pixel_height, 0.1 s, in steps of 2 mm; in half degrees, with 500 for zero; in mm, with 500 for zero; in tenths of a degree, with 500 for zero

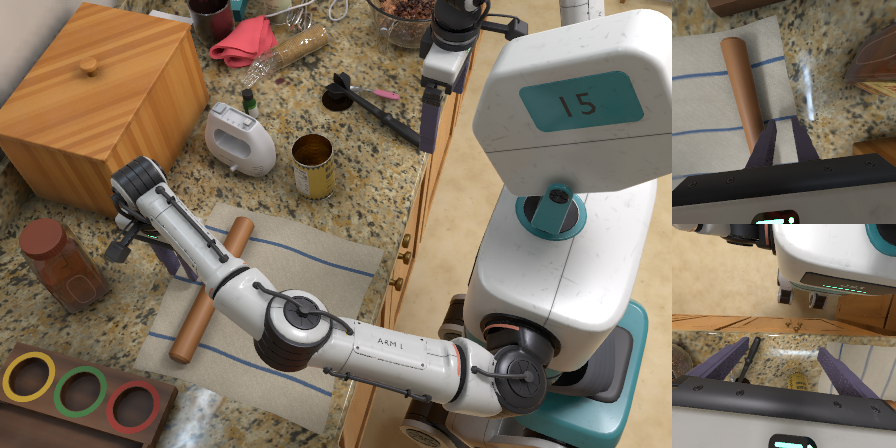R 143 829 723, 0 100 0, -42 0 -91, 128. L -301 1001 536, 1 100 0, -94 1 34, 28. Base. Camera 1946, -3 85 53, 100 4 0

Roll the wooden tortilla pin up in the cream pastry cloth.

R441114558 L183271468500500501500
